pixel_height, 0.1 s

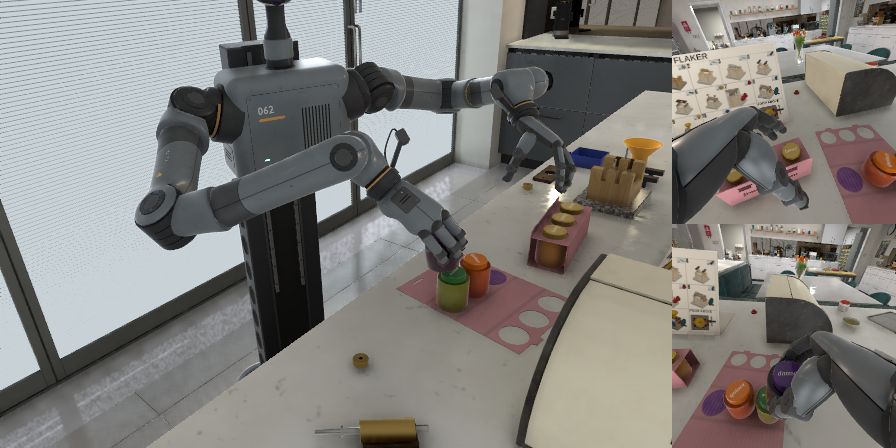R 166 445 799, 45 85 26, 49 1 -87, 49, tips 17 13 124, 26 76 124, 6 80 125, -15 74 121. L 387 423 1001, -29 87 -40, -81 0 59, 90, tips 17 7 124, 28 -100 125, 6 -100 125, -17 -99 121. Base. Camera 587, -2 45 89, 100 5 0

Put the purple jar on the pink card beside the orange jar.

R464229145500492499485t503521497i499491498m500491499r500498500 L533179164500500500500i500501500m500499500r500500500 B500500500
